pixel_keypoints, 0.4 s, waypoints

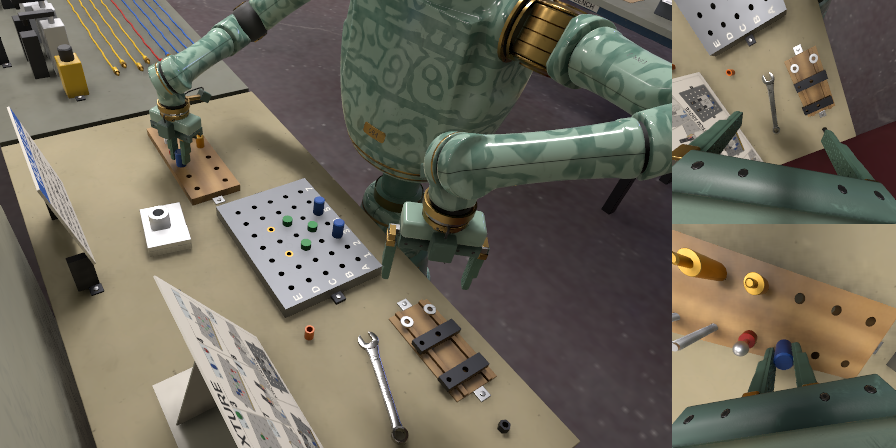R -374 -163 1233, -11 71 70, 89 39 -25, 23. L 136 76 771, -9 71 70, 99 13 -1, 110. Base. Camera 1681, 10 -71 -69

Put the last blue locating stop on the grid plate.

R339324488339385488350392490 L607488500 B500500500
